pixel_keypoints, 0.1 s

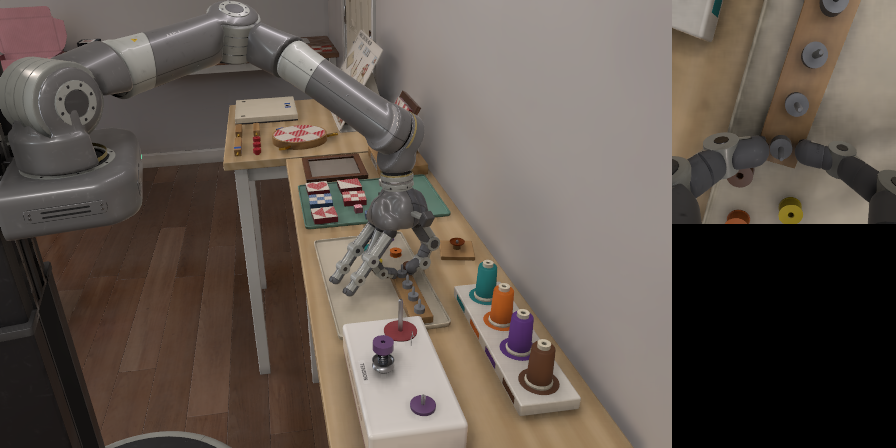R 126 97 1142, 8 94 33, -91 20 -37, 21, tips 0 -25 158, 30 125 157, 0 19 160, -30 125 157. Base. Camera 1485, -4 -89 -46

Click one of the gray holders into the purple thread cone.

R561487500571570499557577502t500504499i500500500m500495500r500500500 B500500500
